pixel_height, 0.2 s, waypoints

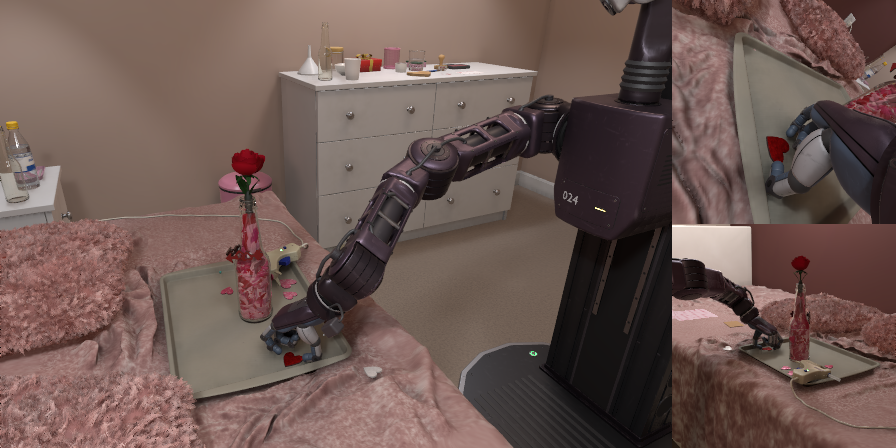R -66 515 605, -1 100 1, -94 -1 33, 22, tips 13 16 91, 14 63 91, 6 37 63, -8 33 55, -18 33 50. Camera 514, 0 42 91, 100 -1 0

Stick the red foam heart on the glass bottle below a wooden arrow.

R292358000500500500499t501501500i500500500m500500500r500500500l500500499
